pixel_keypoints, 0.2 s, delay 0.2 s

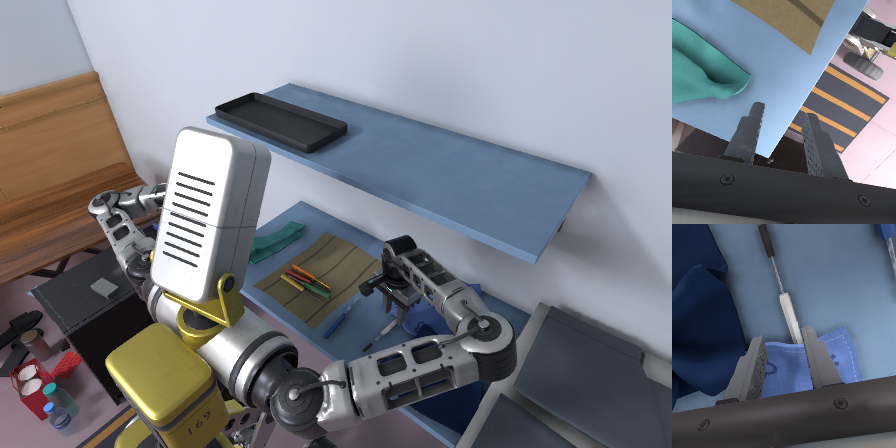R 144 222 999, 2 78 62, -64 -47 61, 35. L -284 70 1142, 7 77 63, -42 60 -68, 38. Base. Camera 873, -3 -78 -63

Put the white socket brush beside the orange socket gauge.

R558585510562642512548626506 L390486498390546496407526498 B500500500
